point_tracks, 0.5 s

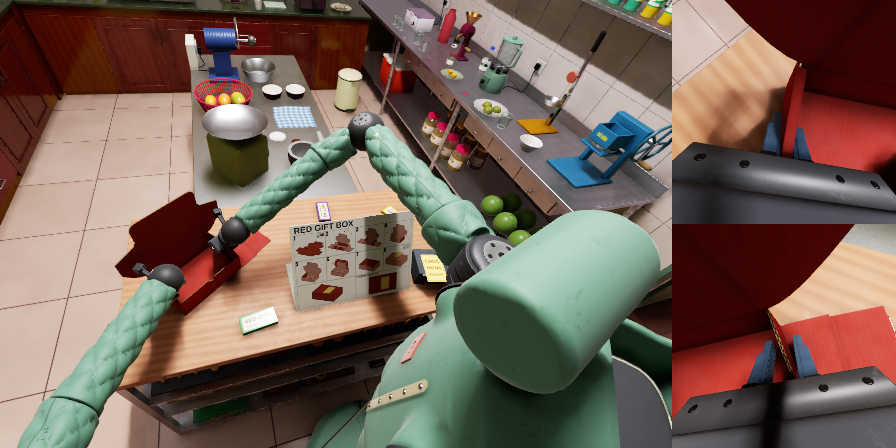R -422 72 1156, -55 25 79, 59 -55 59, 26. L -549 222 1029, -47 35 81, 60 -55 58, 9. Base. Camera 1006, 13 -65 -75
0: (226.8, 235.8, 1.061)
1: (212.0, 246.8, 1.143)
2: (222.2, 239.3, 1.170)
10: (164.1, 285.7, 0.932)
11: (166.9, 289.7, 1.038)
12: (158.6, 295.9, 1.021)
base: (0.000, 0.000, 0.000)

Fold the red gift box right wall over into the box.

0: (227.4, 216.6, 1.013)
1: (217.0, 234.1, 1.099)
2: (229.5, 229.2, 1.123)
10: (165.8, 289.4, 0.940)
11: (166.0, 292.2, 1.043)
12: (160.1, 296.5, 1.032)
